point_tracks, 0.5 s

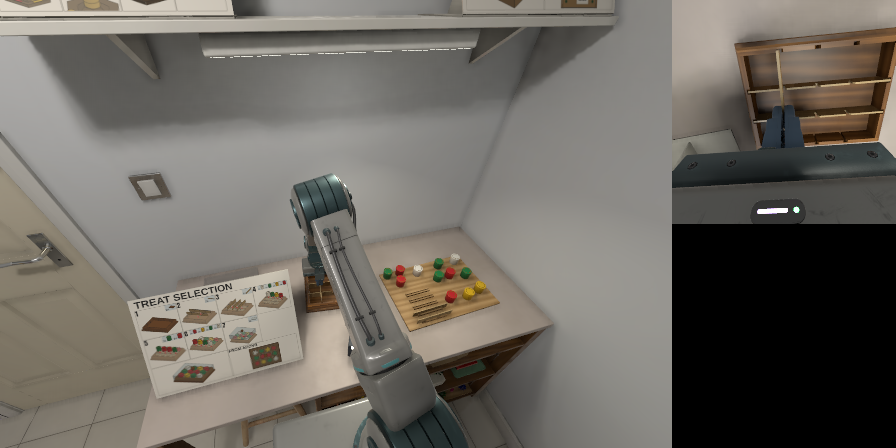R -61 215 962, -1 72 69, 99 -9 11, 1. Base. Head -14 40. Camera 855, 0 -77 -64
0: (317.3, 260.6, 0.878)
1: (315.8, 280.9, 0.961)
2: (321.5, 280.2, 0.963)
base: (0.000, 0.000, 0.000)
head: (-0.245, 0.698)

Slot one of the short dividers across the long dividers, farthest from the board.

0: (317.9, 262.4, 0.886)
1: (316.4, 282.3, 0.968)
2: (321.8, 281.7, 0.970)
